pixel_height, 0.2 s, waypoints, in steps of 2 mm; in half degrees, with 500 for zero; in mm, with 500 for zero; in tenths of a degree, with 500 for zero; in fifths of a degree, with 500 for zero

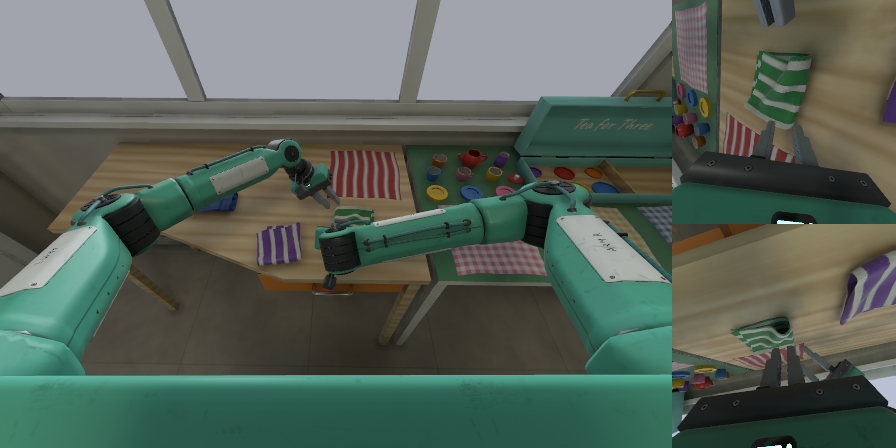R 11 574 417, 2 71 71, -100 -5 7, 9. L -13 598 547, 57 82 -4, -82 57 -1, 26. Base. Head 0 52. Camera 1395, 0 79 61, 100 0 0

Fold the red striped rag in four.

R341228409492502501501 L329200400496493506500 B500500500 E499500
